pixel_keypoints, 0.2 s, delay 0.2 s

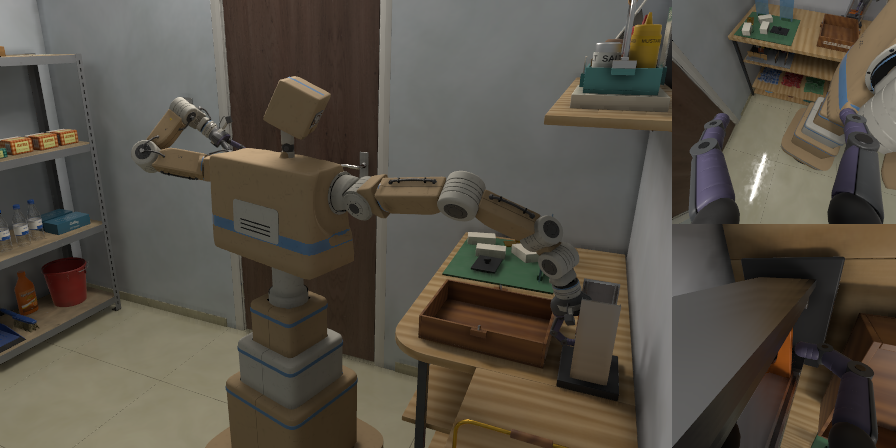R 593 291 1275, 37 89 27, -82 18 54, 23, tips 0 -20 131, 0 19 131. L -327 -240 1921, 79 62 2, -18 25 -95, 126, tips 0 75 146, 0 -74 147. Base. Camera 1554, -1 -95 -33

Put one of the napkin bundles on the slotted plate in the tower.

R735583485760647483737649487t500500500i500500500 L383369500 B500500500
